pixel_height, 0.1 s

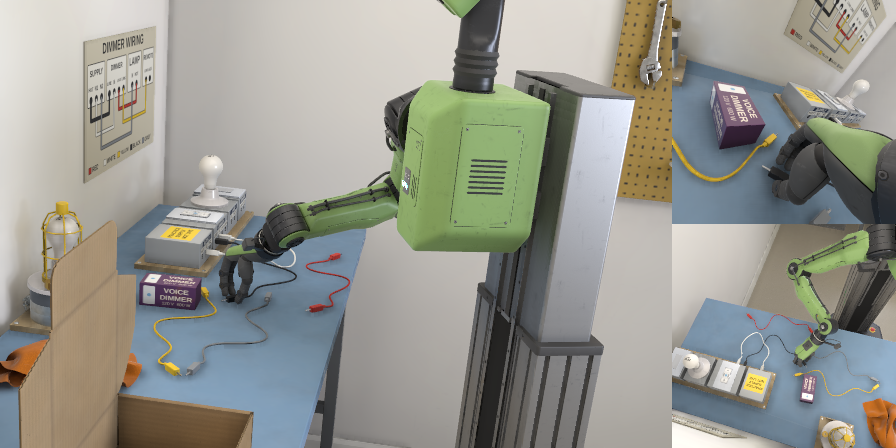R -152 685 1664, -14 99 2, -61 -10 79, 22, tips 14 29 124, 24 66 126, 6 65 126, -10 40 66. Base. Camera 701, 3 30 95, 100 -9 0

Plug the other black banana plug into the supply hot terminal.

R233293015500500500501t500500500i500499500m500499500r500500500 B500500500
